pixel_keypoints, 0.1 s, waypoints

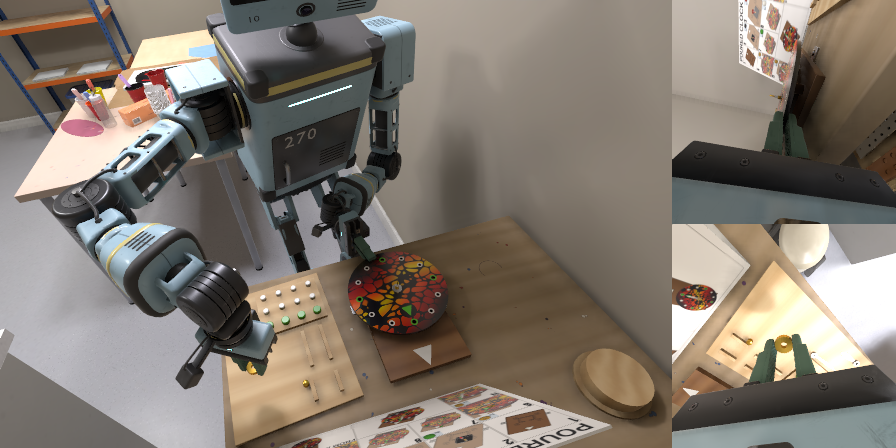R -146 248 610, 9 72 68, -96 -12 25, 23. L 84 83 848, 44 59 -67, 7 72 69, 6. Base. Camera 685, -8 -72 -69

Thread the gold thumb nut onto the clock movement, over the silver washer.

R431623532453678536436678521 L510505500533553498533546504 B500500500
